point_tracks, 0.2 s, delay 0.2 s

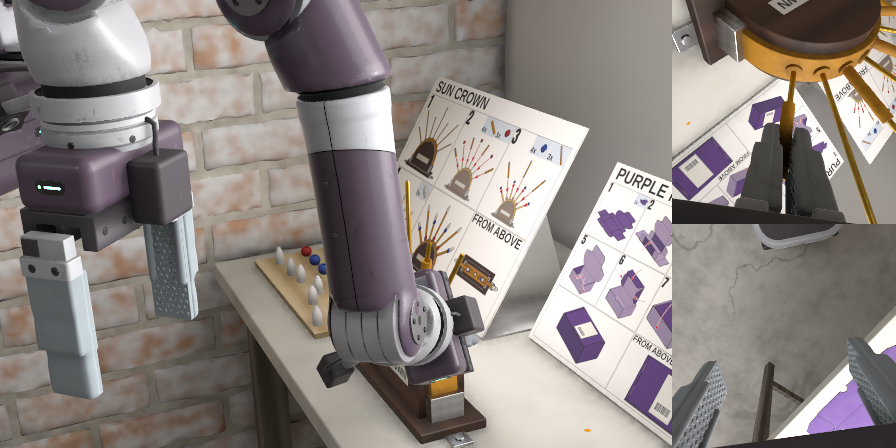R -125 66 556, 5 94 34, 38 -33 86, 94. L 123 107 921, 41 14 90, -24 -94 26, 10. Base. Camera 1317, -5 -94 -34
0: (101.2, 140.1, 0.516)
1: (68.8, 377.1, 0.507)
2: (177.9, 294.9, 0.606)
10: (419.1, 325.0, 0.813)
11: (453.9, 315.7, 0.925)
12: (462.2, 344.8, 0.917)
base: (0.000, 0.000, 0.000)

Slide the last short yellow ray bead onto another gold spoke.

0: (101.0, 139.8, 0.516)
1: (68.8, 376.8, 0.507)
2: (177.8, 294.7, 0.606)
10: (407.9, 332.9, 0.841)
11: (443.4, 324.5, 0.953)
12: (450.5, 350.1, 0.945)
